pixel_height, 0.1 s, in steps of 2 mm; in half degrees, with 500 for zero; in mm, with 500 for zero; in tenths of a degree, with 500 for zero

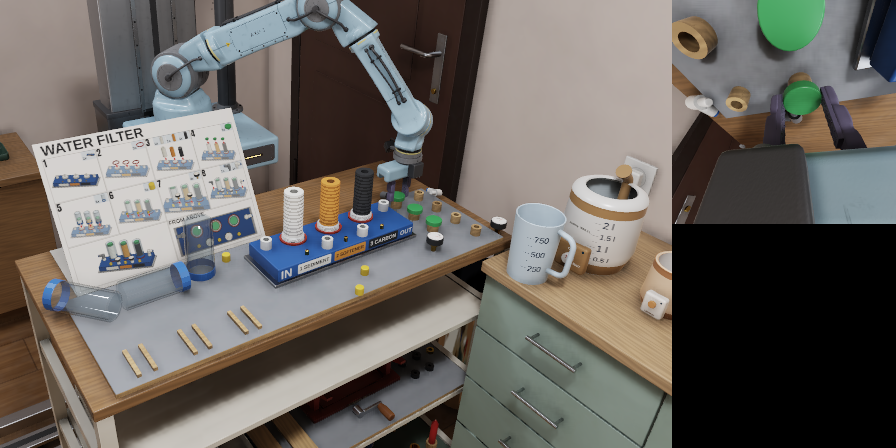R 206 736 1416, 0 100 1, -81 0 -59, 36. Base. Camera 1584, 3 51 86, 100 -5 0

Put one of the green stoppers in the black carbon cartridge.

R402180440500501500464
